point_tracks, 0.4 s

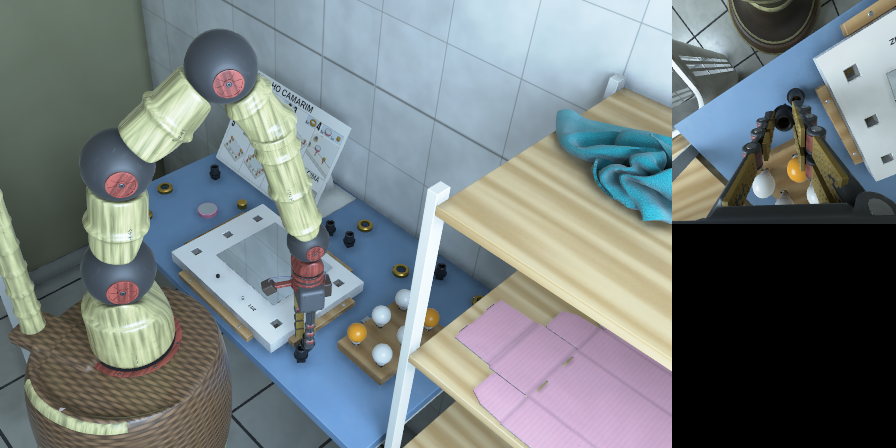R -62 241 1538, -3 76 65, -25 -64 73, 23. Base. Camera 1307, 5 -75 -66
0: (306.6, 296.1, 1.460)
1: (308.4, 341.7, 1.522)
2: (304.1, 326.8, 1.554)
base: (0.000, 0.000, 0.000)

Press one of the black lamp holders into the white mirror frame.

0: (280.5, 271.5, 1.511)
1: (281.9, 315.2, 1.577)
2: (280.4, 303.4, 1.603)
